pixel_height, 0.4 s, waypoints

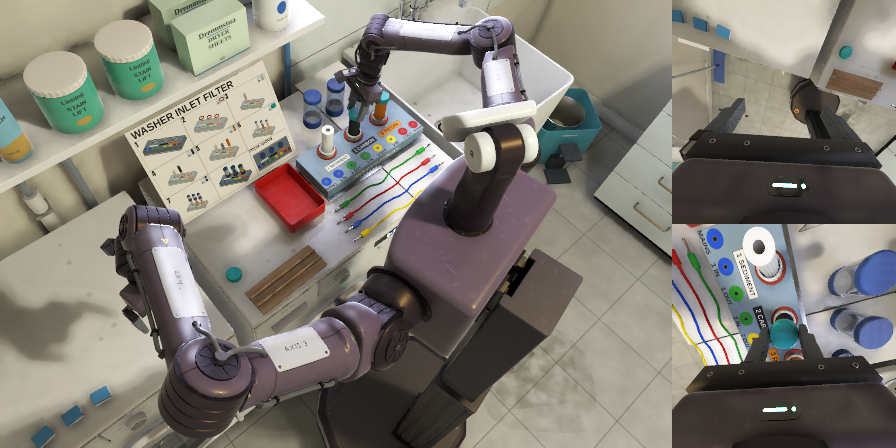R 111 1175 1077, -16 98 -8, -50 -1 87, 41. L -283 993 402, 0 100 0, 62 0 79, 110. Base. Camera 1320, 4 86 51, 100 -5 0

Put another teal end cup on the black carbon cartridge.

R354113137500500500489 L165303326500500500500 B500500500
